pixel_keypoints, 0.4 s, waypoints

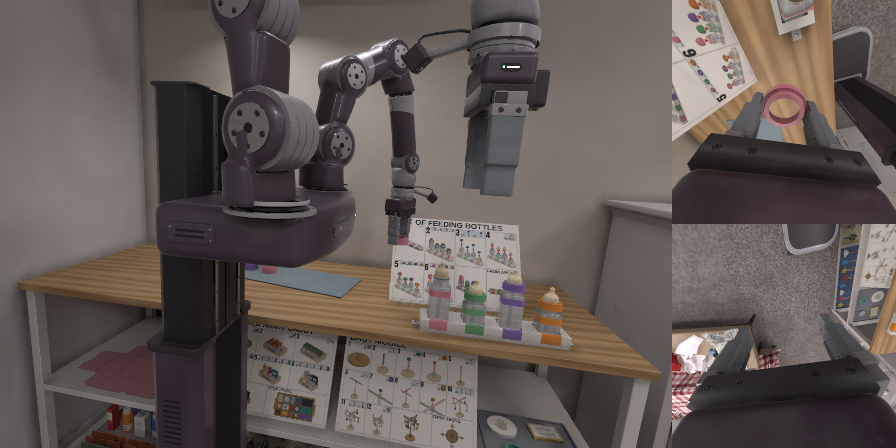R 165 -47 402, -5 98 17, 18 -16 97, 94. L 184 44 1076, -6 98 19, -62 11 -78, 56. Base. Camera 455, 5 -98 -17

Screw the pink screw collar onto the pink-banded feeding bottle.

R661264499660439500637432500 L597468451591535449597528450 B500500500
